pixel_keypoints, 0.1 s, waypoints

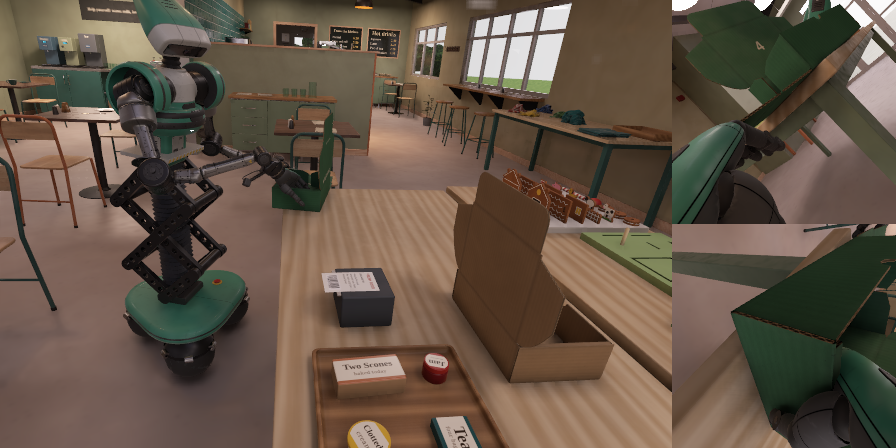R -121 -74 1400, 66 75 1, 6 -7 100, 4, tips 16 43 123, 20 63 125, 4 60 124, -12 57 120, -28 61 109. L -187 -158 1848, 39 91 -15, -40 32 86, 96, tips 15 12 123, 21 -102 125, 4 -106 125, -13 -107 122, -27 -101 104. Base. Camera 1315, 5 -92 -39

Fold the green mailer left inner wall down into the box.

R443435504465472506466472499t502526487i501487496m500494498r500500500l500500500 L451408497456449498464435497t500500501i501496499m500500500r500500500l500497498 B500500500
